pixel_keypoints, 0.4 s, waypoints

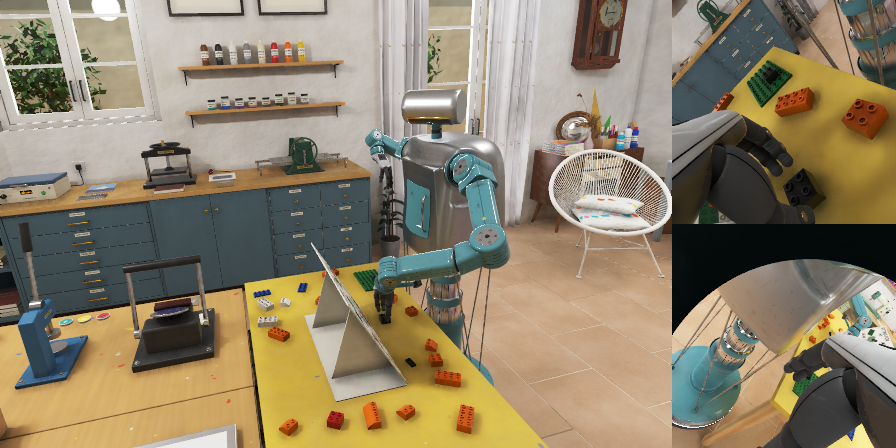R 230 -191 1946, 4 94 32, 26 30 -92, 96, tips 15 -12 123, 21 106 124, 4 106 125. L 158 287 1359, 5 94 32, 20 31 -93, 44, tips 15 -17 124, 21 -76 125, 4 -76 125. Base. Camera 756, -5 -94 -33

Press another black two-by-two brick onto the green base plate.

R548399500t500500500i500500500 L547586503550641506545628500t500495500i500505500m500505500
